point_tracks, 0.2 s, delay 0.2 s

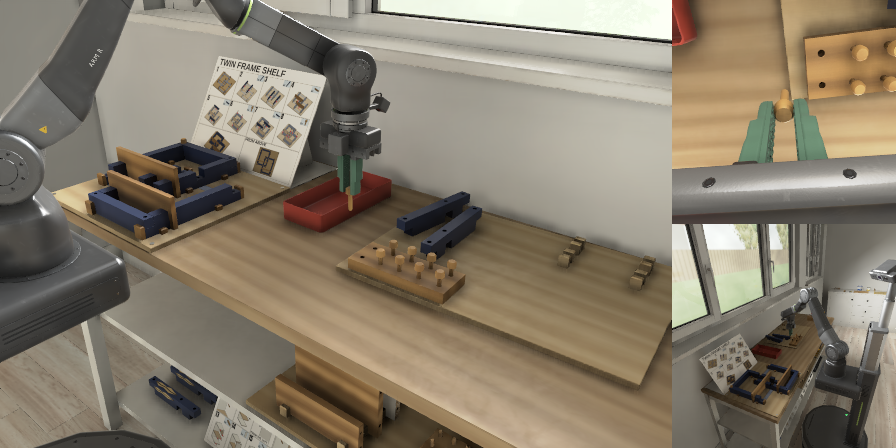R 27 -72 1155, 1 89 45, 77 28 -57, 15. Base. Camera 609, 0 -90 -44
0: (349.2, 125.0, 1.101)
1: (341.8, 183.2, 1.165)
2: (356.3, 187.7, 1.145)
base: (0.000, 0.000, 0.000)

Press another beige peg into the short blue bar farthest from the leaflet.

0: (297.3, 116.3, 1.130)
1: (295.4, 174.5, 1.189)
2: (303.0, 176.9, 1.177)
